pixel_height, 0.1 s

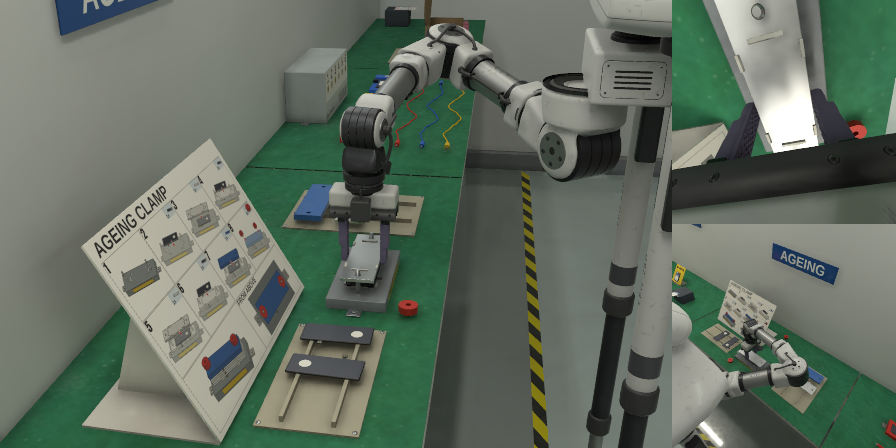R 39 597 1238, 0 100 -1, 98 0 -19, 55. Base. Camera 657, -1 40 92, 100 2 0

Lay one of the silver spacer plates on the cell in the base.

R363255055500500500490 B500500500
